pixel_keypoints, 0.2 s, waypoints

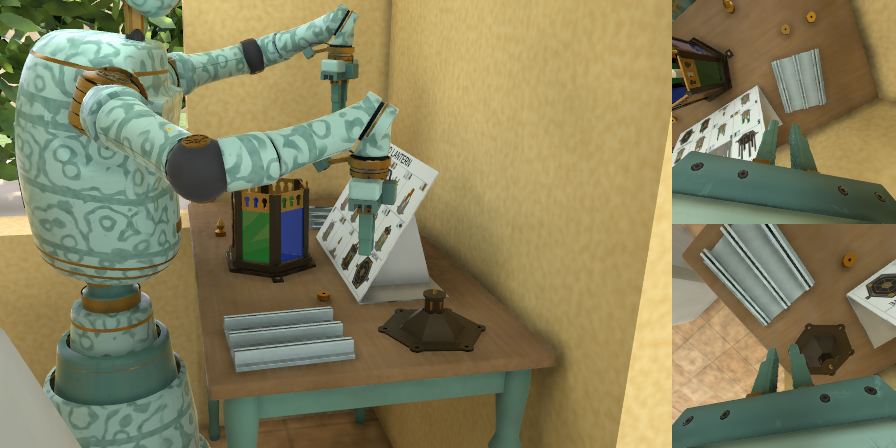R 51 36 1161, -3 96 29, 19 -28 94, 17. L 7 -294 1764, -3 96 29, 51 -24 83, 17. Base. Camera 1336, 2 -96 -29

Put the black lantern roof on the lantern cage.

R531426499526536499530526499 L502253499505324499498326499 B490476539
